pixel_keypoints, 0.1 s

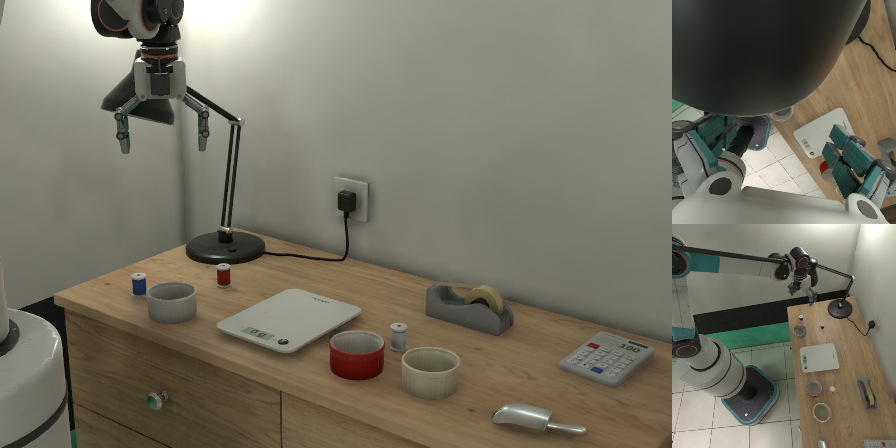R -303 -132 1675, -1 95 32, 99 -4 14, 120. Camera 707, 1 -95 -32

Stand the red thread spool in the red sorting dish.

R339296497314398499370396495
